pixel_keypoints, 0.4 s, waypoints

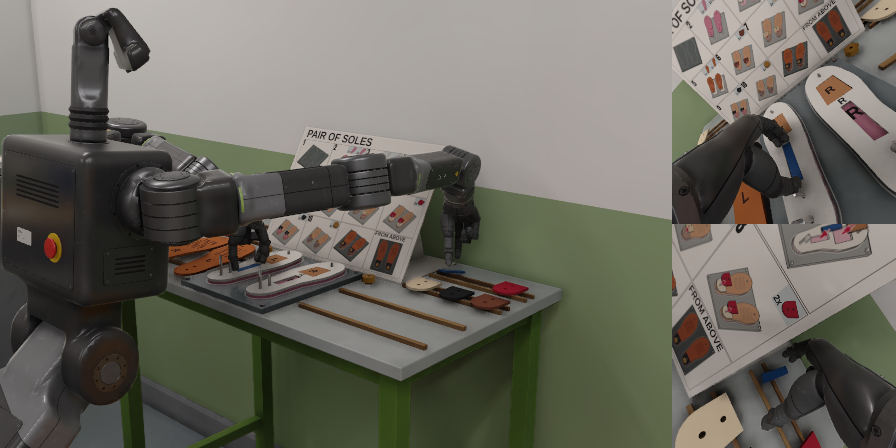R 246 67 1789, -3 99 11, 23 -10 97, 93, tips 15 -7 124, 24 101 126, 6 101 126, -10 40 66, -22 39 60. L -189 78 1811, 1 97 26, -68 19 -71, 55, tips 15 -11 125, 24 -82 126, 6 -81 125, -10 -40 66, -21 -39 60. Base. Camera 582, -1 -97 -26

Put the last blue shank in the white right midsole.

R616462500611551502616540498t500500500i500500500m500500500r500500500l500500500 L410470499400556501424546498t500498499i500501500m500501500r500500501l500500500 B500500500
